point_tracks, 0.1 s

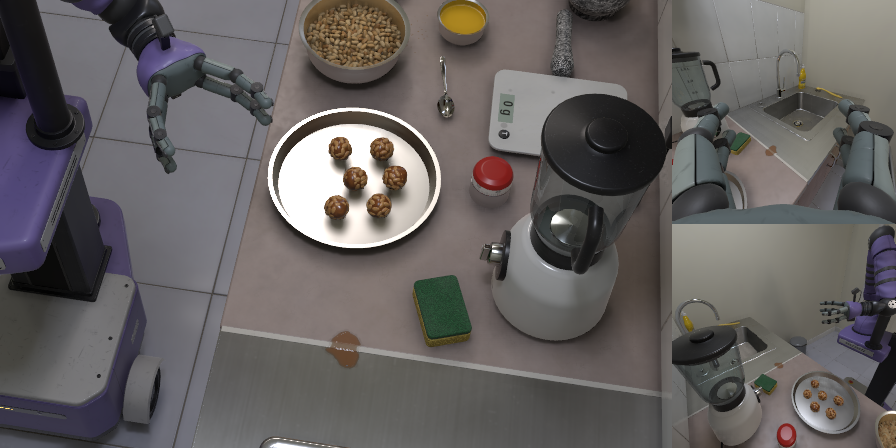R -151 -116 1351, 55 75 -37, -83 45 -33, 123, tips 18 -70 147, 18 69 147, -18 69 147, -18 -69 147. Camera 2213, 2 -55 -84
0: (167.7, 63.9, 1.395)
1: (263.6, 106.6, 1.374)
2: (164.8, 154.9, 1.327)
3: (0.018, -0.070, 0.147)
4: (0.018, 0.069, 0.147)
5: (-0.018, 0.069, 0.147)
6: (-0.018, -0.069, 0.147)

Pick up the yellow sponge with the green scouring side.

0: (181.3, 81.5, 1.390)
1: (279.8, 122.8, 1.386)
2: (192.2, 174.3, 1.329)
3: (0.018, -0.067, 0.147)
4: (0.018, 0.065, 0.147)
5: (-0.018, 0.065, 0.147)
6: (-0.018, -0.065, 0.147)
